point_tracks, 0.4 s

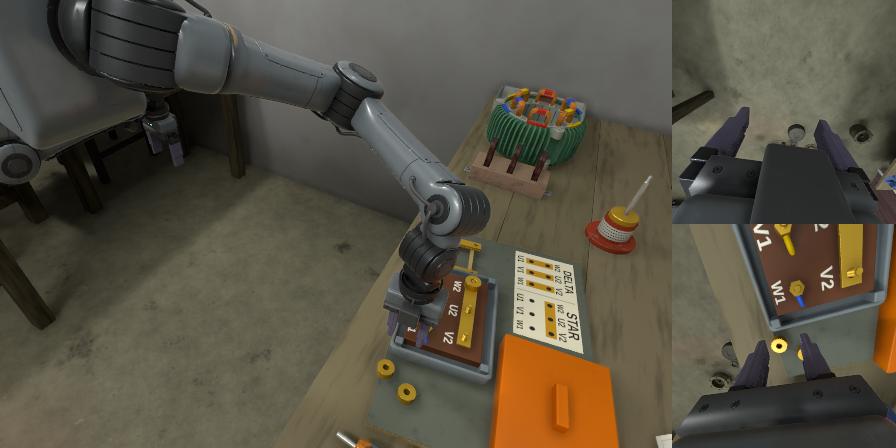R 131 200 744, -4 75 66, 91 30 -29, 44. L -495 -204 1185, -4 75 66, 78 44 -44, 94. Base. Camera 1665, 4 -75 -66
0: (417.0, 289.7, 0.665)
1: (389.2, 324.6, 0.754)
2: (422.5, 337.9, 0.735)
10: (156.6, 115.9, 1.106)
11: (178.5, 160.7, 1.160)
12: (155.4, 146.8, 1.211)
base: (0.000, 0.000, 0.000)

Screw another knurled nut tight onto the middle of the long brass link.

0: (397.2, 315.8, 0.666)
1: (370.3, 352.0, 0.748)
2: (404.9, 357.2, 0.743)
10: (156.5, 115.9, 1.106)
11: (178.5, 160.7, 1.160)
12: (155.4, 146.7, 1.211)
